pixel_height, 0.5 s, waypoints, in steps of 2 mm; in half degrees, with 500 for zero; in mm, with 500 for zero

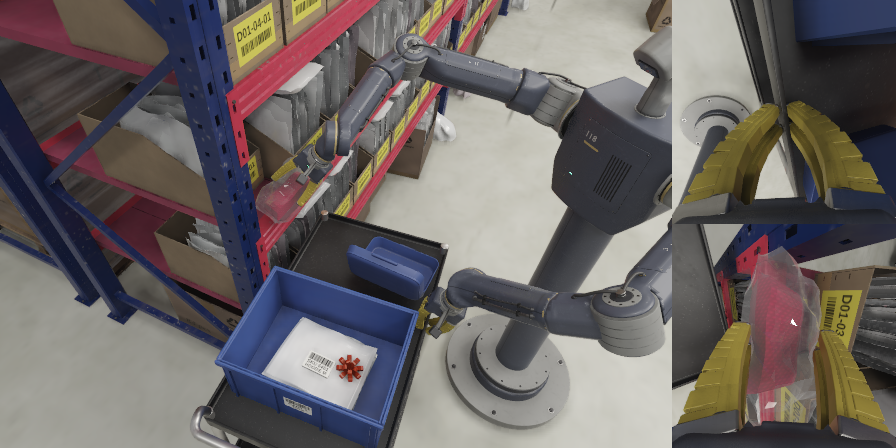R -140 866 979, -59 80 9, -70 -56 43, 81. L 245 1103 668, -30 95 13, -86 -33 38, 5. Camera 1959, 0 72 69, 100 1 0

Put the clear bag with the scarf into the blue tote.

R289188547500500500495 L424324428500502501495
